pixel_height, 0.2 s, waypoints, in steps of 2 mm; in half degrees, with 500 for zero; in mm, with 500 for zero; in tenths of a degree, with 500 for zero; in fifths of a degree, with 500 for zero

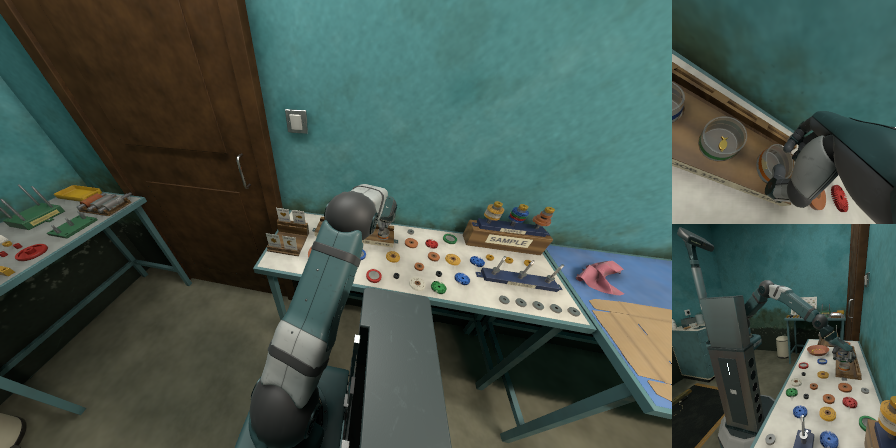R 201 641 735, 0 100 1, 44 -1 90, 12, tips 18 27 106, 17 66 108, 7 43 74. Base. Head -79 39. Camera 1497, 0 63 77, 100 0 0

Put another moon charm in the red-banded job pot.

R376232431502496499501t500500500i500500500m500500500 B500500500 E500500
